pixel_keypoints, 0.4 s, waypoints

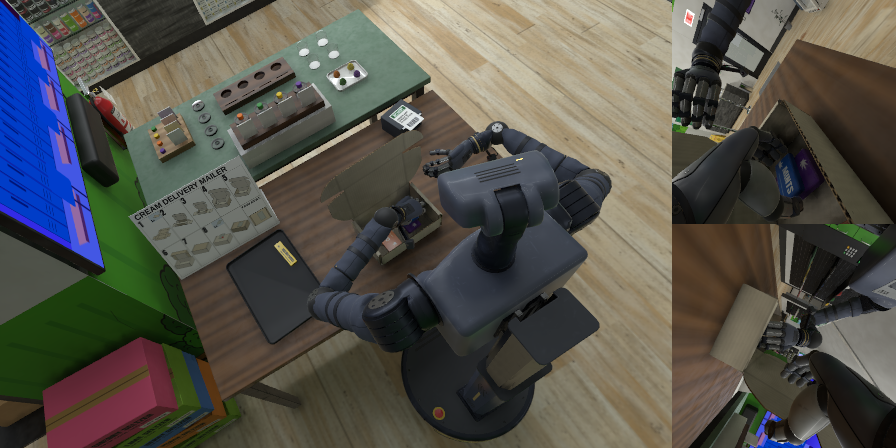R 315 -204 1370, -85 -8 53, -33 86 -40, 62, tips 15 8 124, 21 85 125, 4 85 125, -12 86 121, -27 88 109. L 256 -21 1427, 6 20 98, -82 56 -7, 63, tips 14 -7 124, 21 -87 125, 4 -84 125, -12 -80 122, -28 -82 109. Base. Camera 2111, -19 -47 -86

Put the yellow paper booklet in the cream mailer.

R629407500596391501590424498t500500500i500500500m500500500r500500500l500499500 L577475493562499493583477494t501504500i500496500m500494500r500489500l500490499 B500500500
